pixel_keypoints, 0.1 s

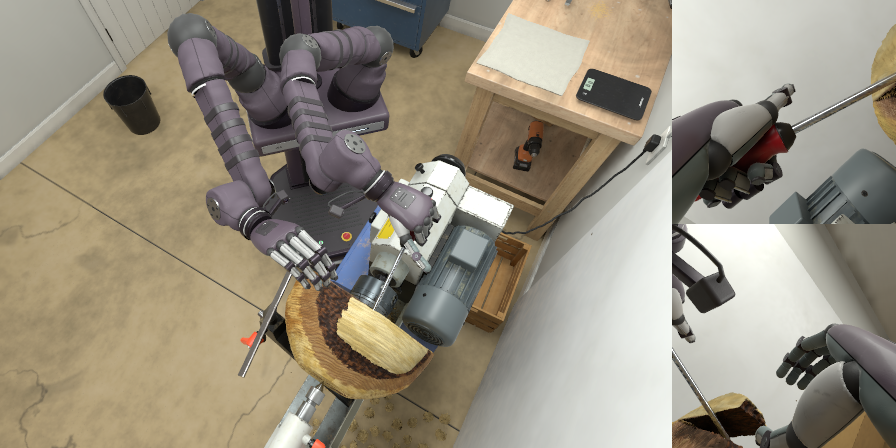R -24 97 794, 63 77 5, 34 -22 -91, 58, tips 15 5 140, 21 79 140, 4 78 140, -12 79 136, -27 82 120. L 179 47 894, 47 60 64, -62 -29 73, 0, tips 70 -110 88, 21 -23 66, 5 -26 55, -11 -25 51, -26 -27 65. Camera 2053, -3 -48 -88

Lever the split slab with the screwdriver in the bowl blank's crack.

R443502500478583503493575497t500500499i500500500m500500500r500501500l500500500 L562479485581529488588535488t501501500i500497498m500497501r499499497l500499497
